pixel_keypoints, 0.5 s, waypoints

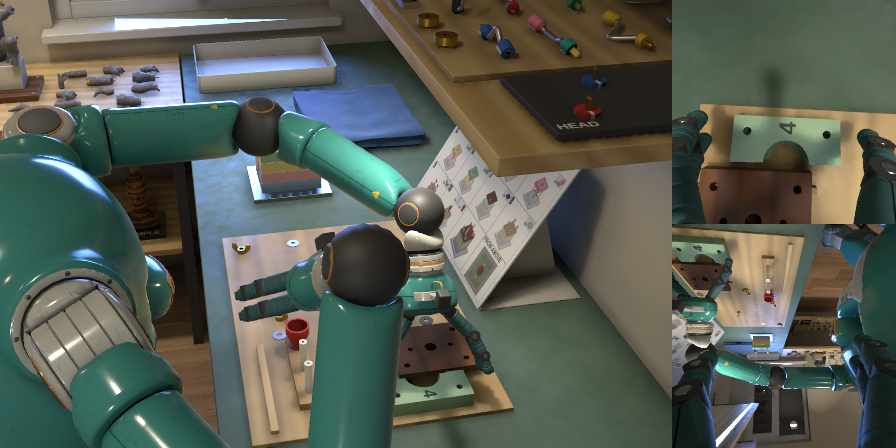R -29 76 926, -23 17 96, -95 17 -26, 126, tips 0 -75 146, 12 74 147, -12 74 147. L 141 216 1206, 9 99 6, -98 10 -17, 126, tips 0 81 142, 12 -80 144, -12 -79 143. Base. Camera 877, 0 -86 -52

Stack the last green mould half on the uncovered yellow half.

R498582500t500500500i500500500m500500500 L585623515545752516639732514t500500499i500499500m500499500 B500500500
